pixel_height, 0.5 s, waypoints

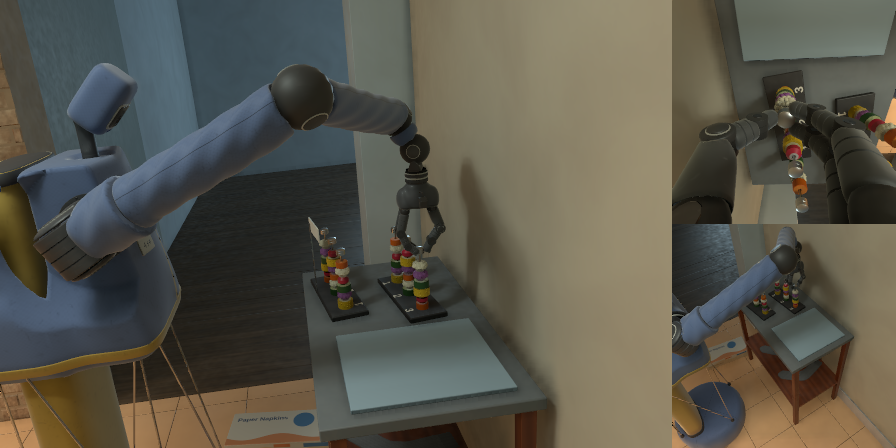R 177 534 1403, 0 100 0, -100 0 0, 13, tips 0 -19 177, 15 15 177, -15 18 178. Base. Camera 736, -3 31 95, 100 9 0

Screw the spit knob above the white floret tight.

R419245200500614499487t500511496i500493497m500491497 B500500500
